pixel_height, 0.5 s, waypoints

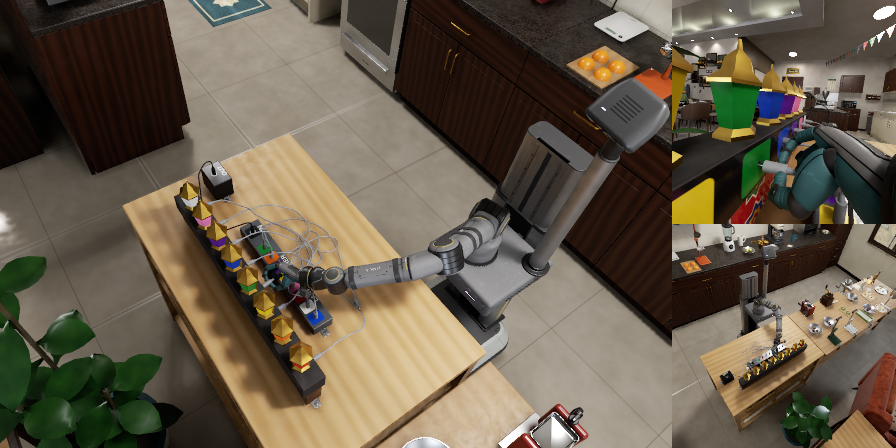R -129 1352 789, -72 65 -23, -54 -32 78, 2, tips 14 28 90, 20 48 92, 5 38 53. Base. Camera 1444, 4 80 60, 100 -5 0

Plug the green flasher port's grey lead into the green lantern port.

R265283093499510501498t506526482i502475478m500500499 B500500500
